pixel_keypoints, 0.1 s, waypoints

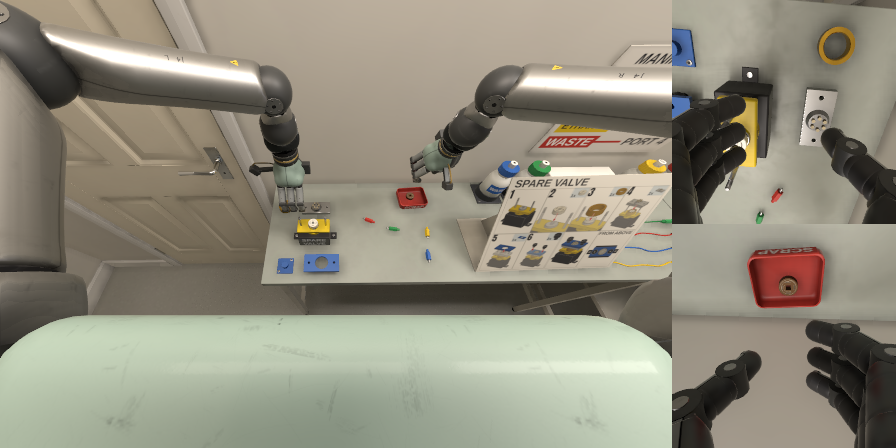R 275 -160 679, 3 15 99, -99 11 1, 35, tips 0 -27 145, 23 25 146, 0 26 147, -23 25 146. L -118 -80 659, 0 52 85, -1 -85 52, 59, tips 0 39 145, 23 -37 146, 0 -38 146, -23 -38 146. Base. Head 0 60. Camera 679, 0 -50 -87

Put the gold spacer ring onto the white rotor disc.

R607393500t500500500i500500500m500500500r500500500 L436396558446426551443458548t500503500i500498500m500498500r500498500 B500501500 E499499
